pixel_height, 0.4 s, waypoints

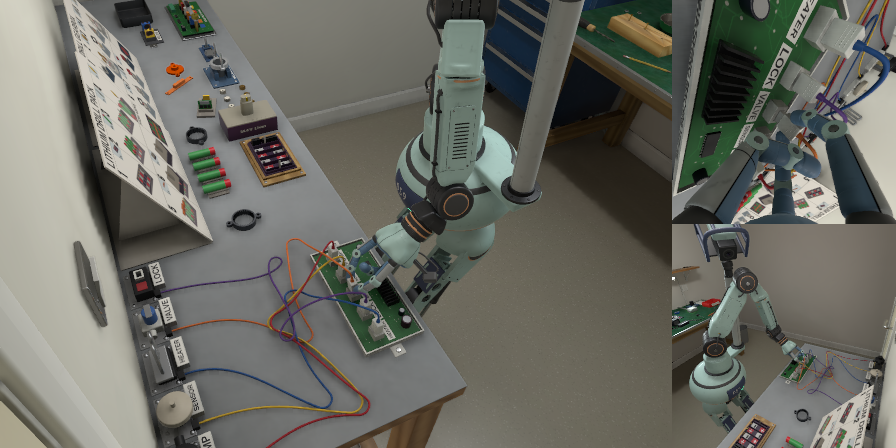R 76 852 642, -65 70 -31, -64 -71 -28, 26, tips 0 29 103, 16 8 149, -16 7 149. Base. Camera 901, 2 73 69, 100 -3 0

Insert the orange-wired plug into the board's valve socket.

R358284040500499499485t500500500i487496495m513496495
